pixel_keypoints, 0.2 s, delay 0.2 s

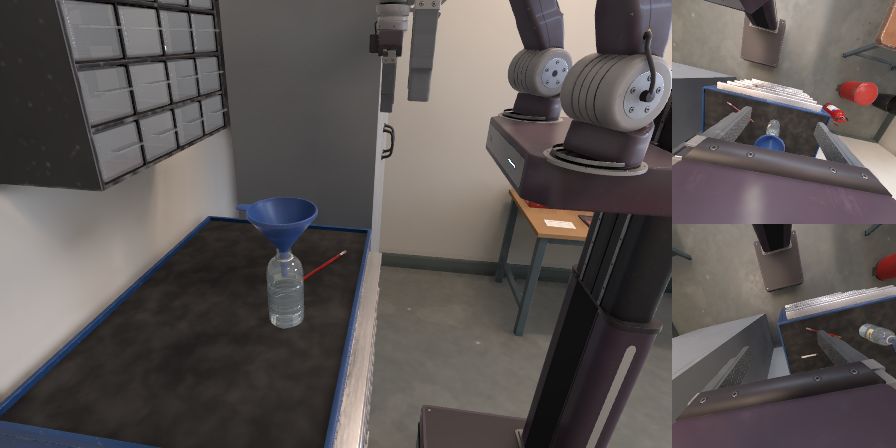R 115 -270 893, -1 91 43, -16 42 -89, 110. L 108 -183 531, -1 91 42, -16 42 -89, 108. Camera 1435, 1 -91 -42

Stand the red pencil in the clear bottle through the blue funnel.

R554229500 L569185571558333651566322506
